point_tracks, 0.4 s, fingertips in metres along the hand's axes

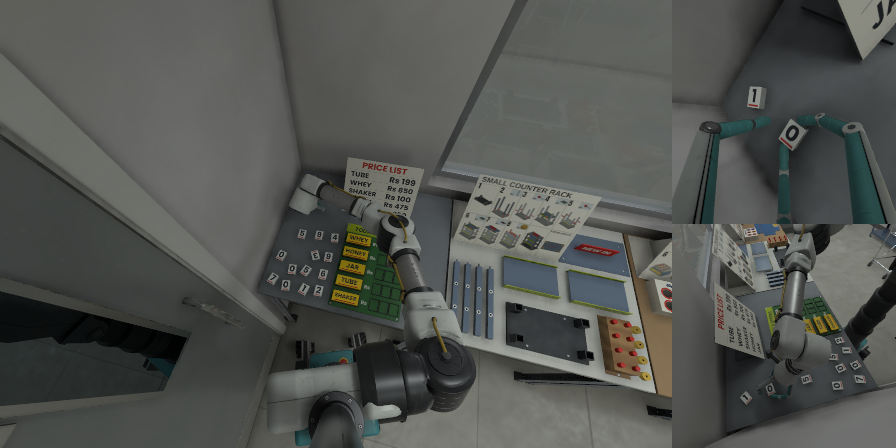R -107 -105 1323, 4 -10 99, -6 99 10, 46, tips 0 -30 200, 26 14 200, -26 15 200. Base. Camera 1154, 0 -46 -89
0: (307.7, 200.0, 1.203)
1: (311.6, 192.1, 1.319)
2: (310.8, 206.9, 1.326)
3 thumb: (0.000, -0.030, 0.200)
4 index: (0.026, 0.014, 0.200)
5 middle: (-0.026, 0.015, 0.200)
base: (0.000, 0.000, 0.000)

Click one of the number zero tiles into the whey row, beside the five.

0: (308.6, 198.1, 1.182)
1: (311.8, 195.2, 1.300)
2: (311.6, 199.8, 1.302)
3 thumb: (0.000, -0.015, 0.195)
4 index: (0.008, 0.004, 0.193)
5 middle: (-0.008, 0.004, 0.193)
